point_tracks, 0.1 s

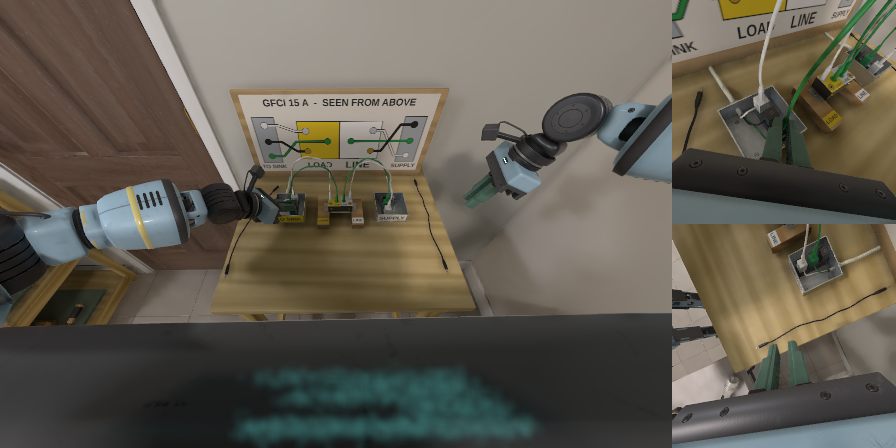R 313 -57 518, -33 53 78, 20 -77 61, 13. L -140 -54 666, 54 -5 84, 71 55 -43, 7. Base. Head -1 52. Camera 556, 0 -62 -79
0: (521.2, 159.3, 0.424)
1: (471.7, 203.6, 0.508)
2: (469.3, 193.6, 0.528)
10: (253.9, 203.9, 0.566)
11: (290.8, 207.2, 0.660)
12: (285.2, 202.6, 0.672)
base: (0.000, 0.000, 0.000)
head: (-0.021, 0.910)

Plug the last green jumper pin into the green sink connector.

0: (521.2, 158.3, 0.424)
1: (471.7, 202.7, 0.507)
2: (469.3, 192.8, 0.527)
10: (254.9, 204.2, 0.568)
11: (290.7, 207.5, 0.665)
12: (286.5, 204.0, 0.674)
